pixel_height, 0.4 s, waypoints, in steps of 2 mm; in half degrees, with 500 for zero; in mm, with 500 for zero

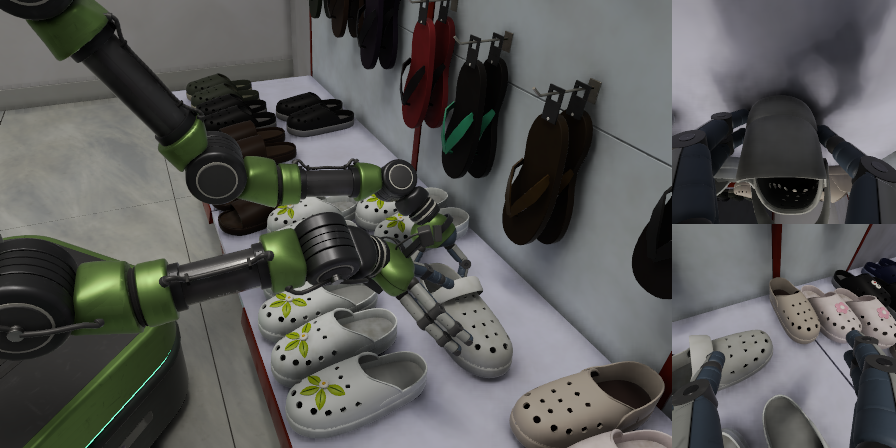R 176 538 554, 80 58 -15, -9 -14 -99, 126, tips 0 -75 146, 12 74 147, -12 74 147. L 209 689 766, 10 86 -50, 99 -6 9, 69, tips 0 42 145, 12 -44 147, -12 -45 147. Camera 865, 0 57 82, 100 -1 0

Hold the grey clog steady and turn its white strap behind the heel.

L425292088500492500485t500479497i500517498m500518498
